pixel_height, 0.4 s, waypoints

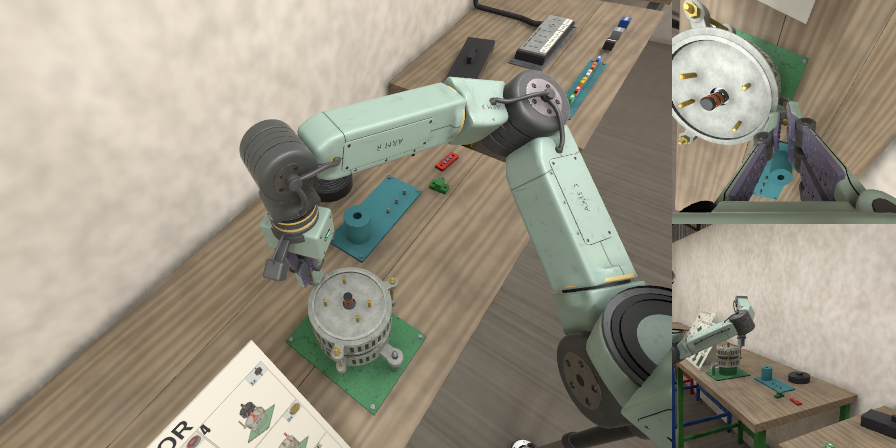R -91 519 300, 0 100 0, -94 0 33, 6. Base. Camera 700, -8 79 60, 100 10 0

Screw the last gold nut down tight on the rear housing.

R309271181500613500494 B500500500
